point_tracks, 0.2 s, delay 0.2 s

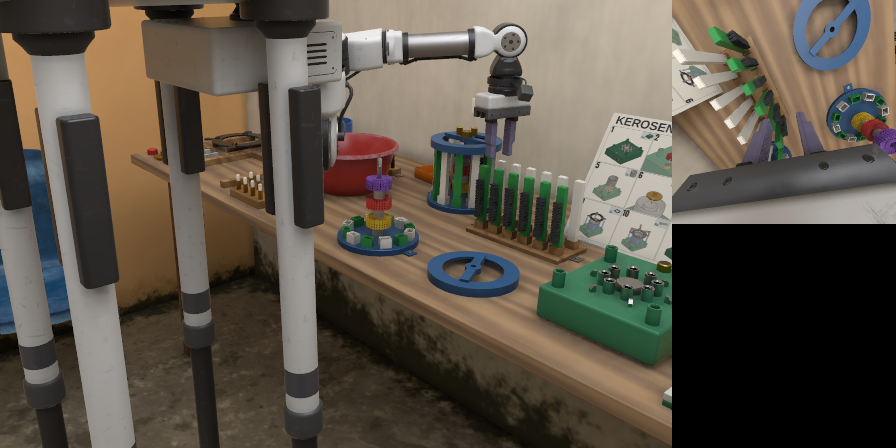R 341 -154 1377, 0 94 34, -89 16 -43, 34. Base. Camera 558, 0 -93 -35
0: (502.8, 91.9, 1.335)
1: (507.9, 148.2, 1.388)
2: (487.7, 151.1, 1.365)
base: (0.000, 0.000, 0.000)

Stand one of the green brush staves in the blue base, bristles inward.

0: (493.9, 88.5, 1.402)
1: (497.4, 141.9, 1.459)
2: (481.5, 145.5, 1.427)
